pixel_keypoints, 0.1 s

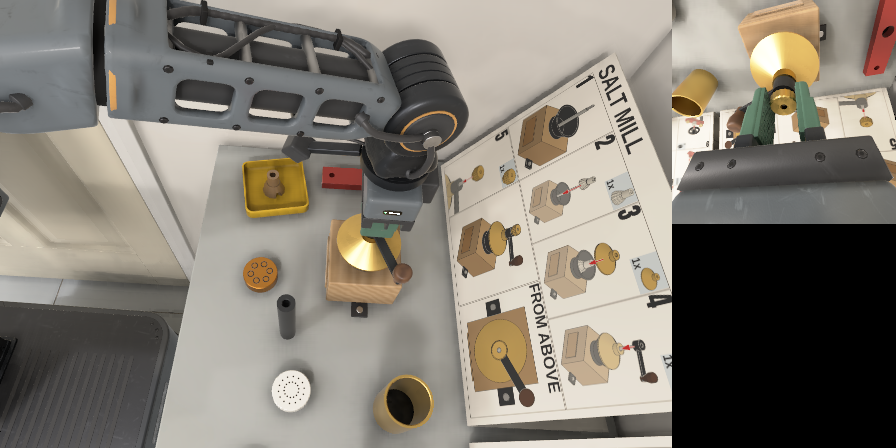R 50 -10 528, -8 49 87, 5 -87 50, 25. Camera 1380, 8 -49 -87

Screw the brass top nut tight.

R561391500541497512541476489
